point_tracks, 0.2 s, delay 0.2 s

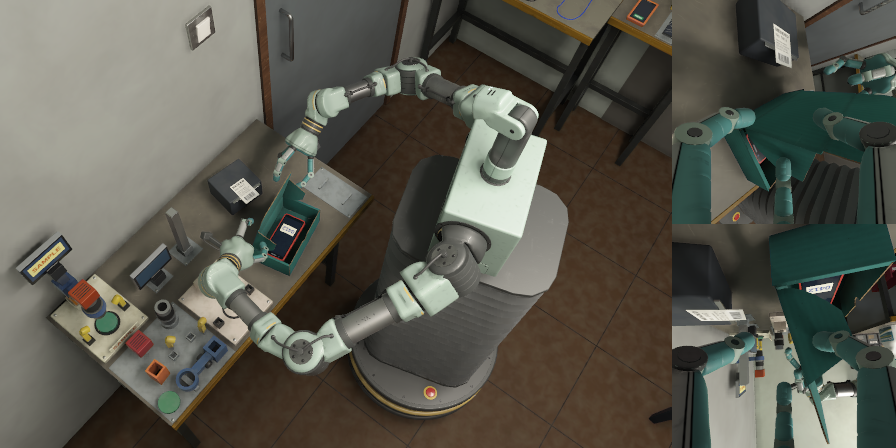R -147 -130 1766, -48 86 16, 52 42 -75, 68, tips 0 -42 146, 36 21 147, -37 21 147. L -233 33 1673, 19 -42 89, 9 -89 -44, 67, tips 0 42 147, 36 -21 147, -35 -21 147. Base. Camera 1647, 5 -48 -88
0: (303.1, 139.8, 1.748)
1: (276.3, 171.6, 1.799)
2: (290.4, 183.0, 1.733)
3: (0.000, -0.042, 0.146)
4: (0.036, 0.021, 0.147)
5: (-0.037, 0.021, 0.147)
10: (233.6, 256.2, 1.566)
11: (248.8, 220.9, 1.654)
12: (247.9, 249.6, 1.692)
13: (0.000, 0.042, 0.147)
14: (0.036, -0.021, 0.147)
15: (-0.035, -0.021, 0.147)
base: (0.000, 0.000, 0.000)

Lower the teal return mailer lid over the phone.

0: (310.0, 150.4, 1.745)
1: (280.2, 180.6, 1.791)
2: (299.3, 194.6, 1.739)
4: (0.036, 0.022, 0.147)
5: (-0.036, 0.021, 0.146)
10: (247.6, 257.3, 1.580)
11: (265.1, 222.9, 1.667)
12: (257.1, 249.8, 1.707)
15: (-0.037, -0.020, 0.147)
